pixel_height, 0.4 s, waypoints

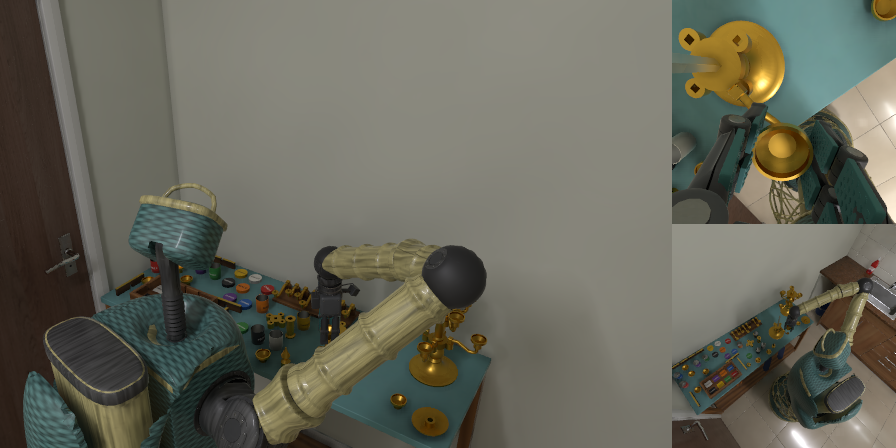R 19 982 1239, 1 100 3, 11 3 -99, 41. Camera 1174, 2 46 89, 100 -4 0

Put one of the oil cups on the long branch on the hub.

R321340172500500499490
